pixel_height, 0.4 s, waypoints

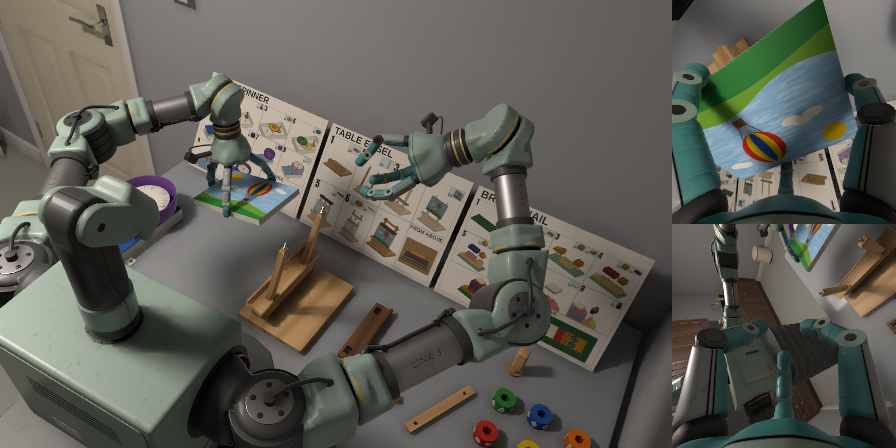R 100 616 755, -83 54 15, 45 80 -41, 43, tips 0 -30 146, 26 15 147, -26 15 147. L -177 868 983, 9 99 -15, -84 15 53, 142, tips 0 77 147, 80 -41 141, -81 -42 140. Camera 1129, 5 70 71, 100 -7 0

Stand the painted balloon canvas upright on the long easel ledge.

R347168518490497519501t500500500i500500500m500500500 L249179354494538482499t500494502i473508509m528507509
